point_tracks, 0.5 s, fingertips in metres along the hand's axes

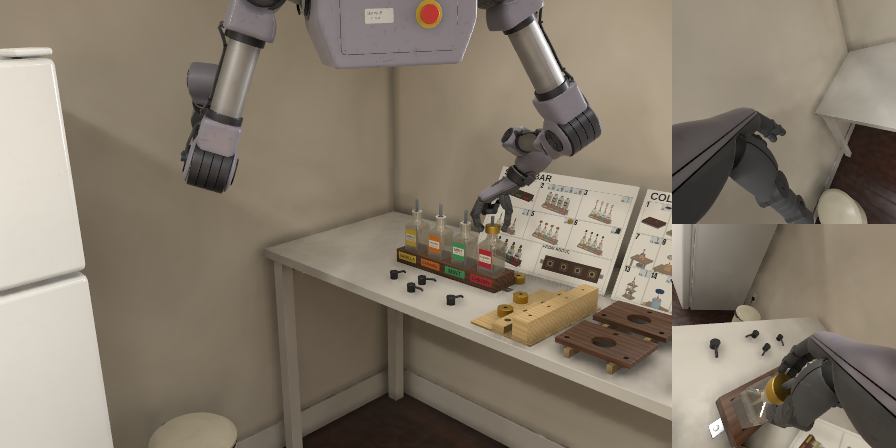R 419 8 1776, 5 95 29, -95 -5 31, 44, tips 15 17 125, 23 77 126, 5 76 125, -11 40 66, -27 38 59. L -296 -171 1665, 3 96 29, 18 28 -94, 96, tips 15 12 123, 26 -105 124, 5 -106 125, -16 -106 122, -40 -102 103. Base. Camera 703, -4 -96 -29
0: (492.6, 182.2, 1.741)
1: (504.1, 226.4, 1.766)
2: (479.5, 225.3, 1.786)
3 thumb: (0.015, 0.017, 0.125)
4 index: (0.023, 0.077, 0.126)
5 middle: (0.005, 0.076, 0.125)
6 ring: (-0.011, 0.040, 0.066)
7 little: (-0.027, 0.038, 0.059)
10: (212.7, 106.5, 1.630)
11: (217.0, 159.1, 1.610)
12: (216.6, 150.6, 1.719)
13 thumb: (0.015, 0.012, 0.123)
14 index: (0.026, -0.105, 0.124)
15 middle: (0.005, -0.106, 0.125)
16 ring: (-0.016, -0.106, 0.122)
17 little: (-0.040, -0.102, 0.103)
base: (0.000, 0.000, 0.000)

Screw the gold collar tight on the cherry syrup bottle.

0: (493.3, 181.3, 1.741)
1: (500.5, 222.7, 1.792)
2: (482.9, 227.3, 1.759)
4 index: (0.024, 0.077, 0.126)
6 ring: (-0.012, 0.040, 0.065)
10: (212.5, 106.4, 1.630)
11: (216.9, 159.0, 1.610)
12: (216.5, 150.6, 1.719)
